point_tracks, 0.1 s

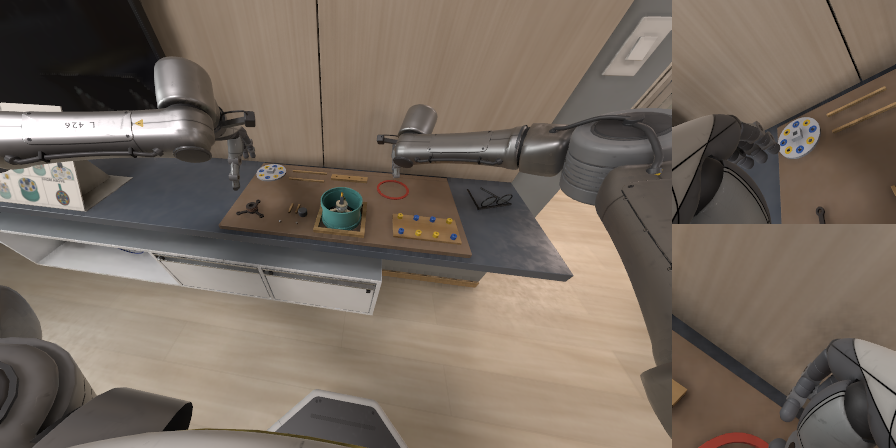R 202 -178 776, 0 70 71, 15 -71 69, 8, tips 17 34 122, 18 68 124, 7 47 80, -11 44 71. L -232 -139 574, 0 70 71, 12 71 -70, 104, tips 7 22 127, 25 -124 128, 6 -125 128, -11 -125 124. Base. Head 9 45. Camera 481, 0 -70 -71
0: (400.5, 138.0, 0.691)
1: (393.4, 173.9, 0.767)
2: (393.2, 169.5, 0.786)
3: (0.017, 0.034, 0.122)
4: (0.018, 0.068, 0.124)
5: (0.007, 0.047, 0.080)
6: (-0.011, 0.044, 0.071)
10: (228.7, 120.8, 0.488)
11: (240.2, 182.9, 0.531)
12: (248.1, 156.7, 0.617)
13: (0.007, 0.022, 0.127)
14: (0.025, -0.124, 0.128)
15: (0.006, -0.125, 0.128)
16: (-0.011, -0.125, 0.124)
base: (0.000, 0.000, 0.000)
head: (0.154, 0.789)

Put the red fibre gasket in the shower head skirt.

0: (400.1, 139.9, 0.695)
1: (393.1, 175.4, 0.771)
2: (392.8, 171.0, 0.790)
4: (0.018, 0.068, 0.123)
5: (0.007, 0.048, 0.080)
6: (-0.011, 0.044, 0.072)
10: (228.7, 120.8, 0.489)
11: (240.1, 182.9, 0.531)
12: (248.1, 156.7, 0.617)
13: (0.007, 0.023, 0.127)
14: (0.025, -0.125, 0.128)
16: (-0.011, -0.125, 0.125)
